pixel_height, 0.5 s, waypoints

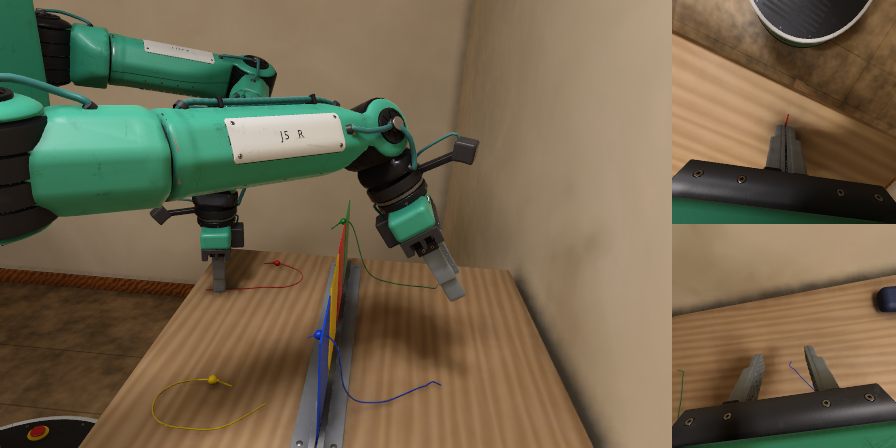R 156 299 559, 55 83 -6, -10 -1 -100, 50. L -190 453 794, 0 100 -1, -17 1 99, 0. Camera 465, 2 38 92, 100 -4 0

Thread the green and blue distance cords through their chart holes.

R450277166500500500500 L222278014500546500501
